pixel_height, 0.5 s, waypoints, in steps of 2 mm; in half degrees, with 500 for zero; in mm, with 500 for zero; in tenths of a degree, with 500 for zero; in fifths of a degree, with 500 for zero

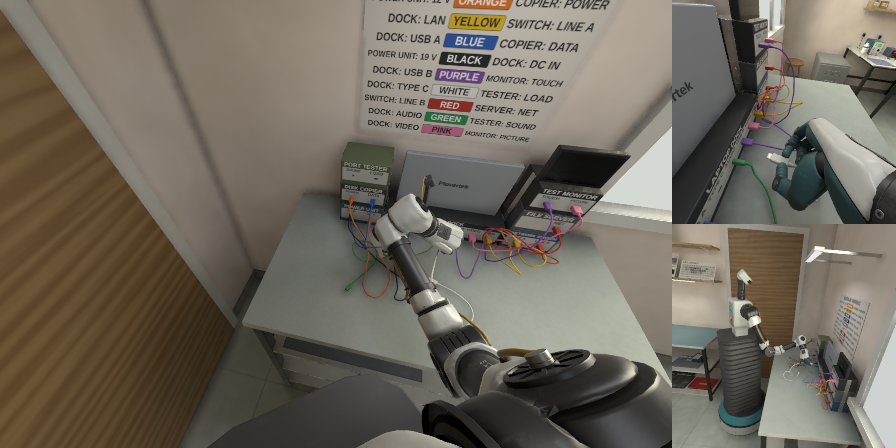R 311 593 490, 20 87 46, 91 0 -41, 2, tips 19 34 107, 18 57 109, 6 45 63, -10 43 56, -22 41 51. Base. Head -21 47. Camera 1498, 0 74 68, 100 0 0

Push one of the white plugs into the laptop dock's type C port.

R439237453500501499498t502522486i505479485m500500500r500500500l500500500 B523547498 E500500
